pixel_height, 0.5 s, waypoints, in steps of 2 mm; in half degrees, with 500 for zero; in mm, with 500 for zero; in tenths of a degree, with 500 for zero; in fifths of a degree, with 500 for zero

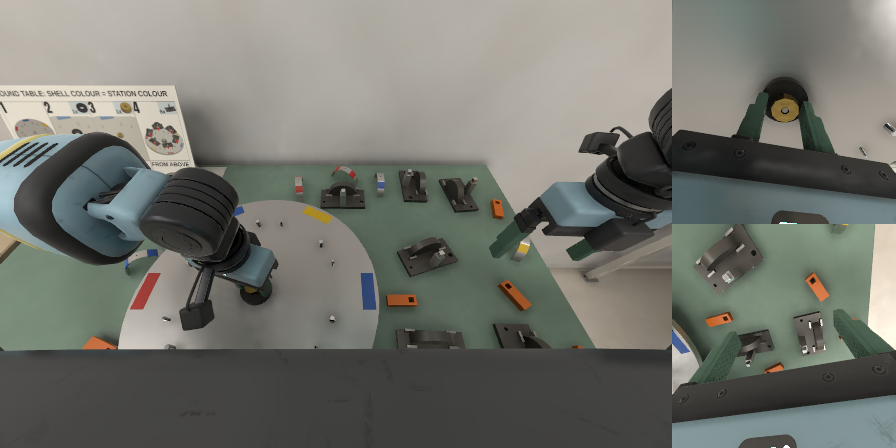R 310 301 169, 0 100 0, 100 0 -4, 110. L -148 390 147, -1 100 0, -96 -1 29, 38. Base. Head 0 54. Camera 1307, 0 81 59, 100 0 0

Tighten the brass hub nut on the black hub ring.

L253284458500508500462 B500500500
